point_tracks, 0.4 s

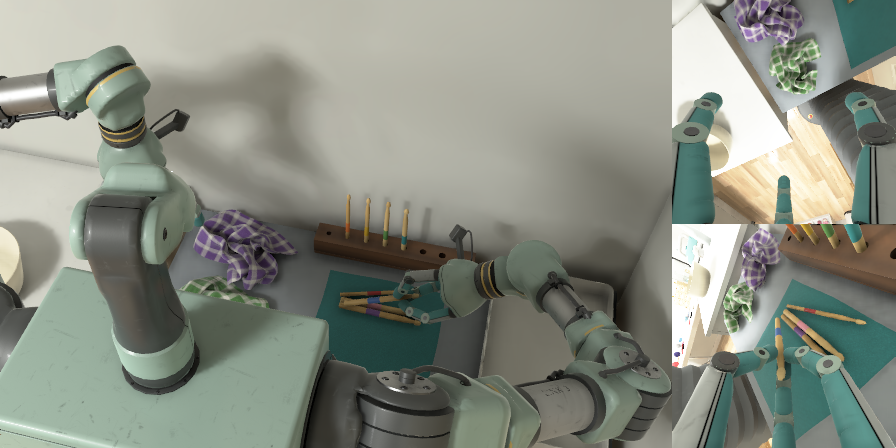R 119 128 1363, -77 24 60, 59 63 50, 5, tips 0 -17 146, 7 4 146, -6 3 146. L -282 -23 1186, 0 65 76, 97 18 -15, 142, tips 0 82 147, 71 -41 147, -71 -41 147. Camera 1205, 0 -65 -76
0: (466.4, 284.6, 1.292)
1: (401.3, 294.0, 1.357)
2: (409.4, 302.7, 1.370)
3: (0.000, -0.017, 0.146)
4: (0.007, 0.004, 0.146)
5: (-0.006, 0.003, 0.146)
10: (128.2, 148.8, 1.095)
11: (195.7, 217.3, 1.174)
12: (92.9, 197.7, 1.198)
13: (0.000, 0.082, 0.147)
14: (0.071, -0.041, 0.147)
15: (-0.071, -0.041, 0.147)

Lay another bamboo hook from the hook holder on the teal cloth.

0: (457.9, 288.4, 1.298)
1: (394.3, 298.6, 1.364)
2: (400.8, 305.5, 1.374)
3: (0.000, -0.010, 0.143)
4: (0.004, -0.001, 0.144)
5: (-0.003, 0.000, 0.144)
10: (128.1, 148.8, 1.095)
11: (195.7, 217.2, 1.174)
12: (92.9, 197.8, 1.198)
